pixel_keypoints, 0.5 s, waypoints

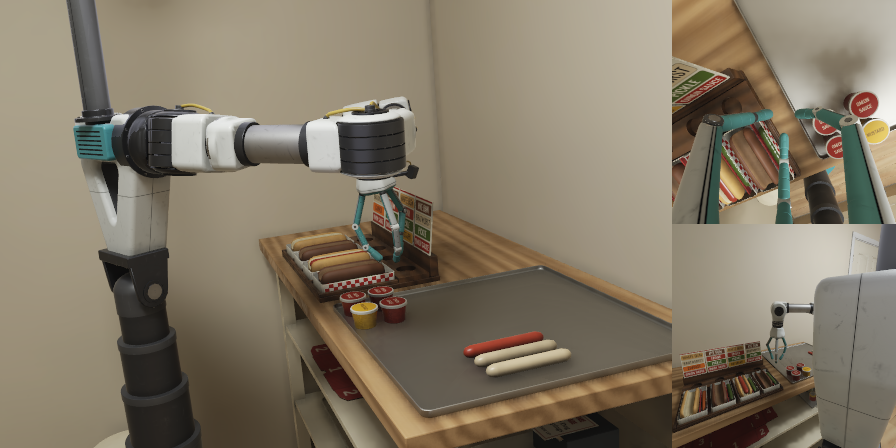R 119 65 1470, 23 94 26, -66 34 -67, 39, tips 0 -26 199, 22 13 200, -22 13 199. Base. Camera 504, -10 -97 -23

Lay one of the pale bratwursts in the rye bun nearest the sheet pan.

R603490364619575365603588365t500501500i500500500m501500499 B500500500
